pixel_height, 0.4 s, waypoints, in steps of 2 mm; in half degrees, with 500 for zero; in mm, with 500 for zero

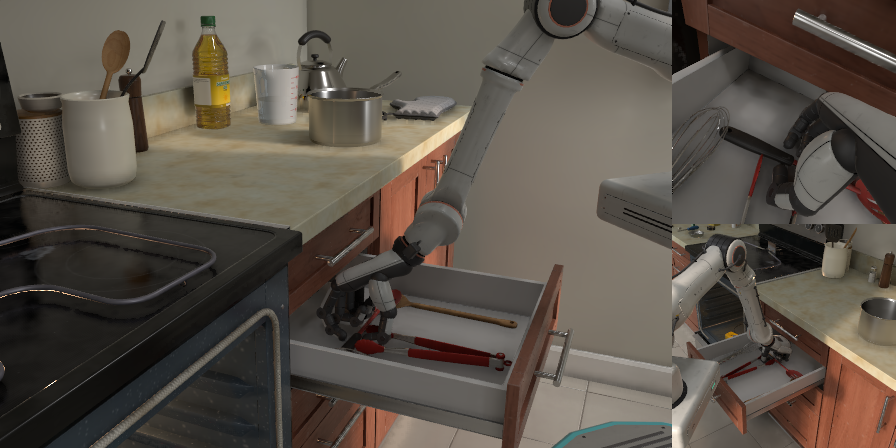R 35 653 1206, -10 97 -24, -92 1 39, 16, tips 24 40 155, 24 93 156, 9 62 105, -14 57 94, -30 55 85. Camera 1271, 0 32 95, 100 0 0

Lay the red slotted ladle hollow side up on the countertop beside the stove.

R353344308500500499500t499500500i500500500m500500500r500500501l500500500
